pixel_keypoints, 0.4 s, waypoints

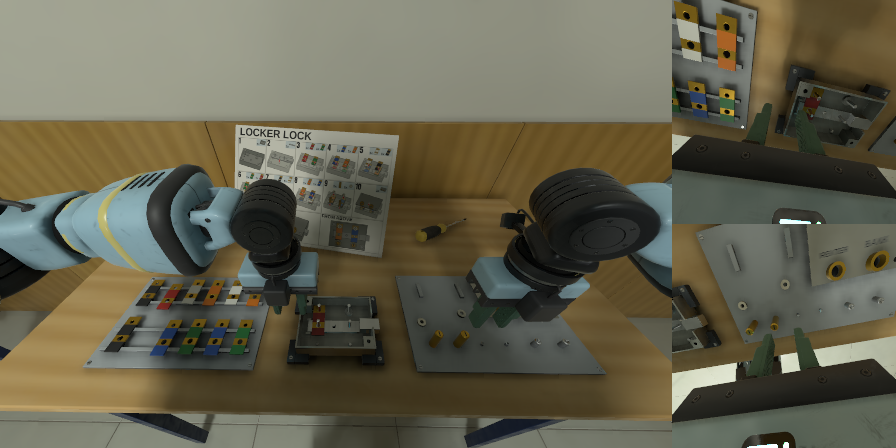R 242 149 354, 0 76 64, 100 0 1, 29. L -83 150 408, 1 77 64, 100 0 -1, 34. Base. Head 0 40. Camera 444, 0 -77 -64

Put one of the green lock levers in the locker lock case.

R694567499 L386573483421635488392635486 B500500500
